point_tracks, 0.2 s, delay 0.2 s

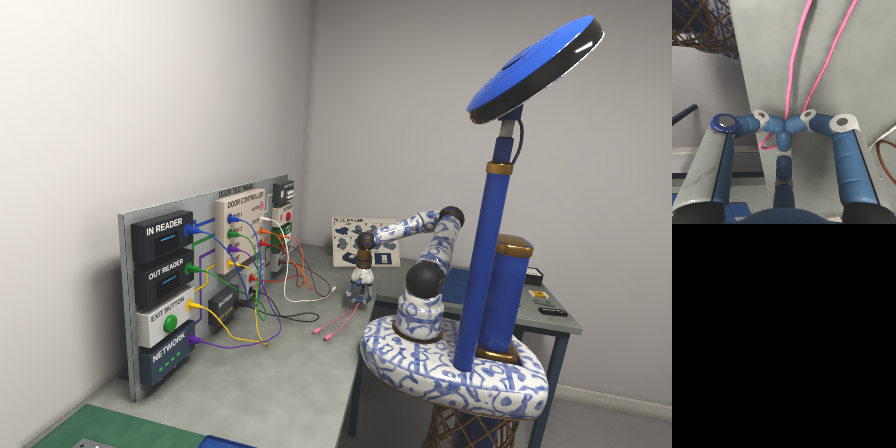R 94 310 1397, -8 97 22, -71 -21 67, 1, tips 0 -8 133, 8 5 133, -7 4 133. Base. Camera 663, 8 -97 -24
0: (361.8, 272.9, 1.371)
1: (360.8, 302.4, 1.390)
2: (356.8, 300.5, 1.404)
3: (0.000, -0.008, 0.133)
4: (0.008, 0.005, 0.133)
5: (-0.007, 0.004, 0.133)
base: (0.000, 0.000, 0.000)

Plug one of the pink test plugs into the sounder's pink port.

0: (365.2, 274.6, 1.436)
1: (364.3, 302.6, 1.457)
2: (360.3, 301.0, 1.469)
3: (0.000, -0.001, 0.129)
4: (-0.001, 0.000, 0.127)
5: (0.001, 0.000, 0.127)
